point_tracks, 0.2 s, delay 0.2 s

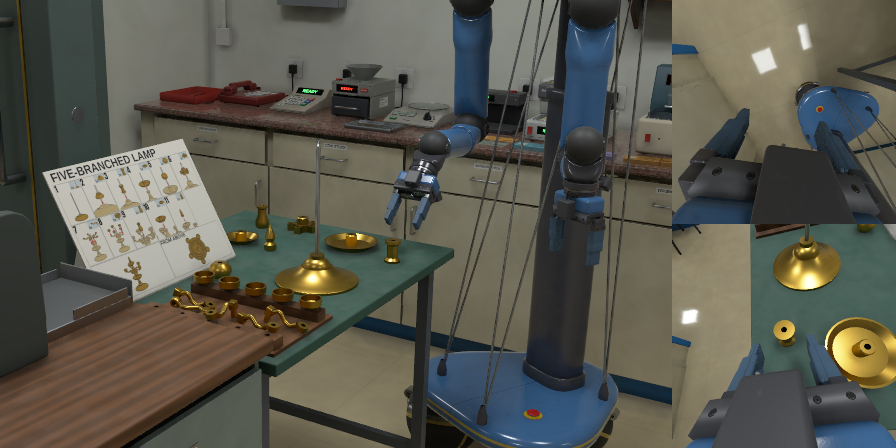R 158 -9 2098, -38 82 -43, -87 -16 46, 62. L 490 57 1835, -2 96 28, -50 -25 83, 94. Base. Camera 673, 2 -96 -28
0: (419.2, 178.4, 2.150)
1: (418.0, 221.8, 2.079)
2: (386.3, 216.4, 2.117)
10: (578.7, 194.3, 1.801)
11: (553.7, 243.2, 1.882)
12: (593.6, 258.8, 1.788)
base: (0.000, 0.000, 0.000)

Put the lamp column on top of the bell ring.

0: (416.1, 184.6, 2.143)
1: (414.8, 228.4, 2.072)
2: (383.1, 222.9, 2.110)
